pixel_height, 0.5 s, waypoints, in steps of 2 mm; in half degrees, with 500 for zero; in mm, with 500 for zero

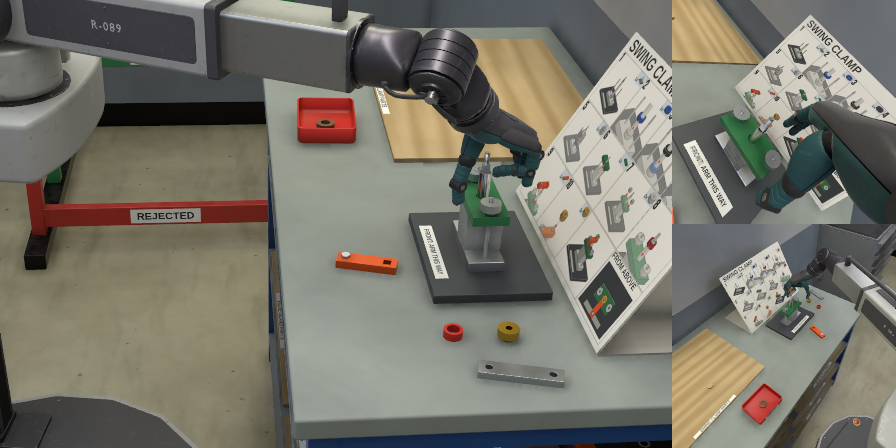R 224 657 1242, 0 100 8, 86 -3 50, 91, tips 15 -7 122, 24 101 120, 6 98 123, -9 31 78, -18 32 71. Camera 1661, 1 50 86, 100 -3 0

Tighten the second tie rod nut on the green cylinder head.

R491192495500500500463t500520500i500484503m500478500r500500499l501500500
